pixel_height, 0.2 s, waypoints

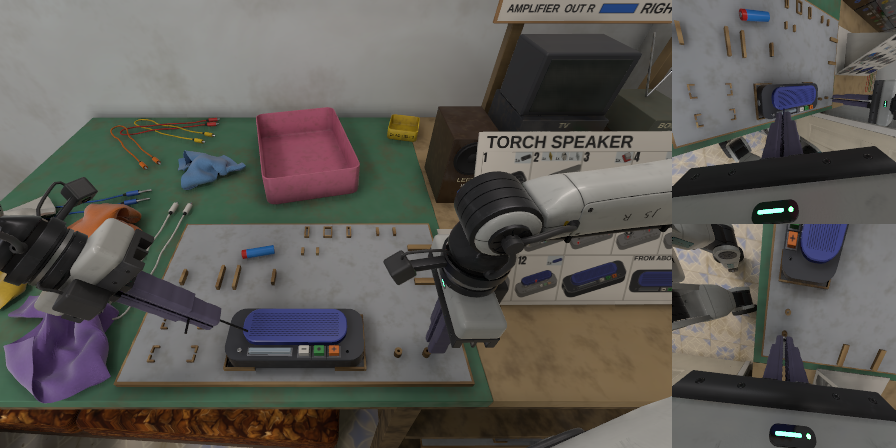R 149 465 219, 1 100 0, 0 0 100, 5. L -171 395 220, 62 78 7, 77 -63 12, 2. Base. Head -19 45. Camera 524, 0 71 71, 100 0 0

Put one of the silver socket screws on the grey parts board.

R433342051500499500495 L195311114503513495498 B500500500
